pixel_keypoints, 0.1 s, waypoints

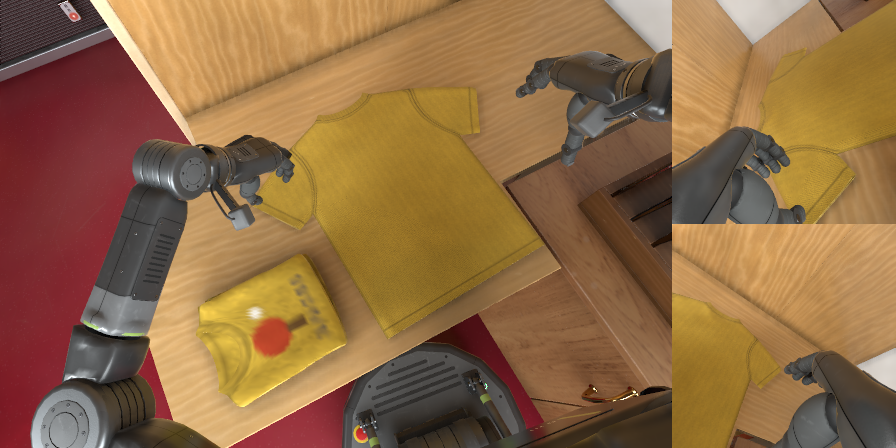R 291 -141 566, 3 34 94, -33 -88 33, 96, tips 15 -12 123, 21 106 124, 4 106 125, -13 107 122, -28 104 102. L -114 -65 716, 4 34 94, -69 69 -22, 47, tips 15 -16 124, 21 -78 125, 4 -78 125, -12 -78 122, -28 -80 109. Base. Camera 1532, -3 -34 -94

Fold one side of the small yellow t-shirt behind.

R756254500 L420392534418459530450424528t500500500i500500500m500499500r500501500l500499500 B500500500
